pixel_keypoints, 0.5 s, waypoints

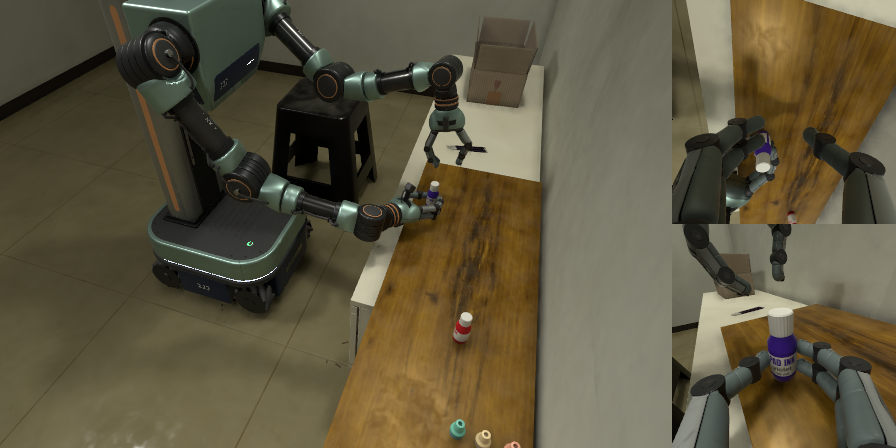R 257 -66 1209, 76 -27 60, 64 52 -57, 25, tips 0 -22 145, 12 20 147, -12 20 147. L 303 -173 1212, 15 84 52, 95 2 -30, 41, tips 0 30 145, 12 -29 147, -12 -29 147. Camera 1240, 0 -73 -68

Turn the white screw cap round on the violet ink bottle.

R570467533590445533598452541t500510497i500492498m500492498 L608348473613411490588404489t500500500i500500500m500500500
